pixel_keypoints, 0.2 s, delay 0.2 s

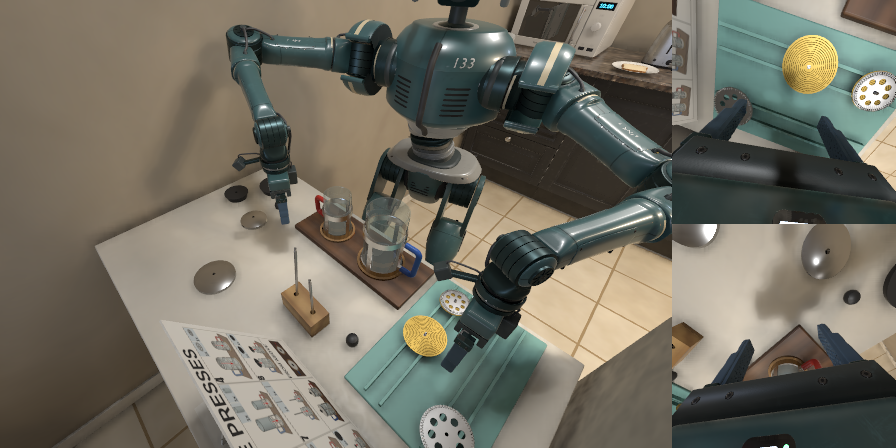R -139 -44 797, 1 73 68, -23 -66 71, 90. L 223 211 541, -15 79 60, 65 -38 66, 99. Base. Camera 1424, 0 -73 -68

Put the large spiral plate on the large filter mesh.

R440415500 L660671403608686427639798375 B500500500
